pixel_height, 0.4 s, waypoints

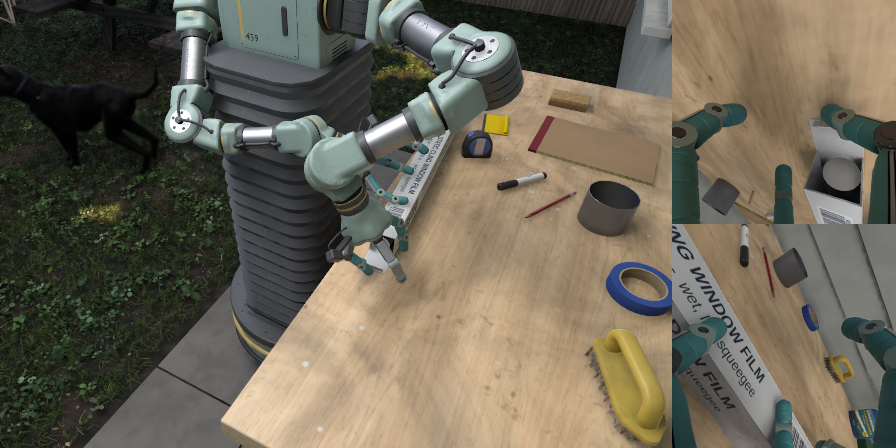R 166 601 851, 94 25 -22, -7 -48 -87, 111, tips 0 -64 147, 55 32 146, -55 31 146. L 107 652 631, 47 88 -8, -87 48 13, 75, tips 0 45 147, 39 -23 146, -39 -23 146. Camera 693, 1 66 75, 100 -1 0

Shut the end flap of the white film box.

R410174089500501500505t500497500i500500500m494500500 L391260036502500499499t500500500i500500500m500500500
